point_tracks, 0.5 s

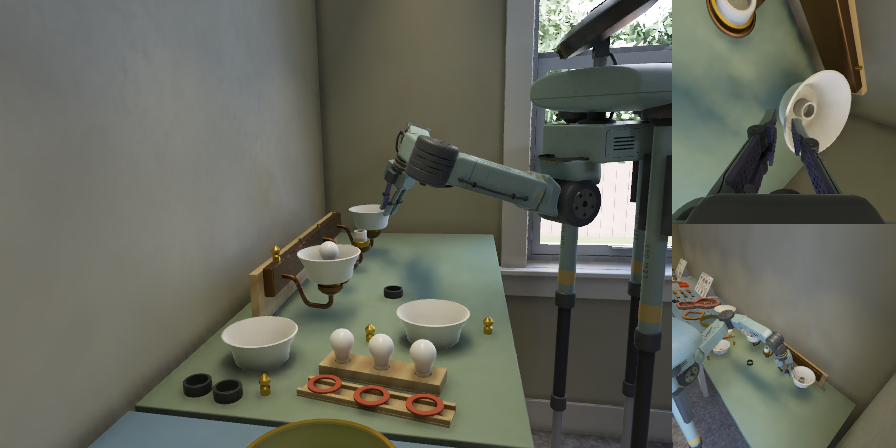R 158 -52 1588, -27 79 55, -58 -59 57, 19. Base. Camera 454, -5 -98 -21
0: (399.4, 173.2, 1.522)
1: (390.4, 209.7, 1.577)
2: (382.4, 202.5, 1.599)
base: (0.000, 0.000, 0.000)

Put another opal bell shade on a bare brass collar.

0: (405.3, 175.1, 1.414)
1: (396.0, 215.1, 1.466)
2: (385.5, 206.0, 1.492)
